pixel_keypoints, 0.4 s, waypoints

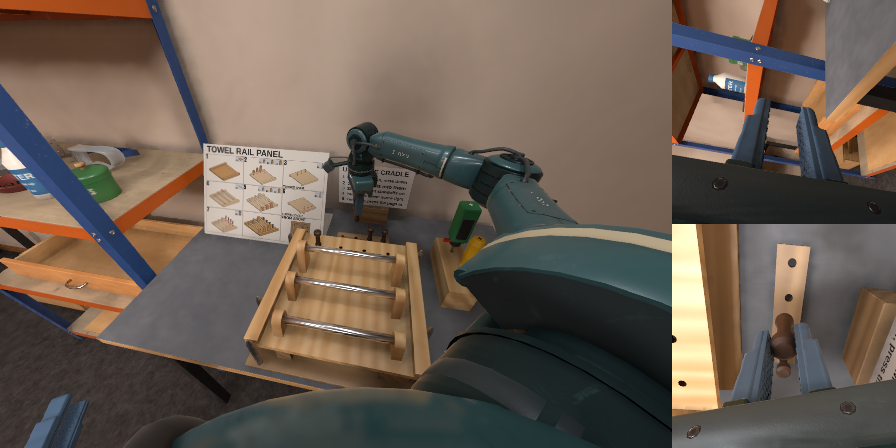R 64 -46 675, 0 76 65, -13 -64 76, 19. L -399 276 337, -35 -59 73, 2 77 64, 24. Base. Head -35 40. Camera 540, 0 -77 -64

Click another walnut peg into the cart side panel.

R513426355512491382511484364 L177907499 B500500500 E501500
